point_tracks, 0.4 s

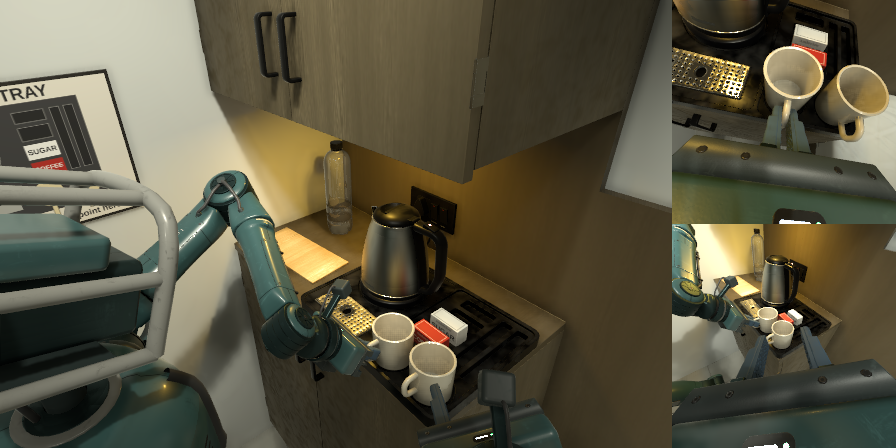R 140 183 458, 7 -17 98, 94 -33 -12, 46. L 60 225 745, 61 35 71, 60 37 -70, 9. Base. Camera 629, -5 -87 -49
0: (496.4, 472.6, 0.340)
1: (433.2, 397.7, 0.462)
2: (491.7, 380.9, 0.454)
10: (326.2, 339.4, 0.659)
11: (373.8, 354.2, 0.735)
12: (363.2, 344.8, 0.755)
base: (0.000, 0.000, 0.000)

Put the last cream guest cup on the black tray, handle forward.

0: (496.3, 473.0, 0.340)
1: (433.1, 397.9, 0.462)
2: (491.7, 381.1, 0.454)
10: (326.2, 339.9, 0.659)
11: (379.0, 359.4, 0.725)
12: (358.4, 341.1, 0.764)
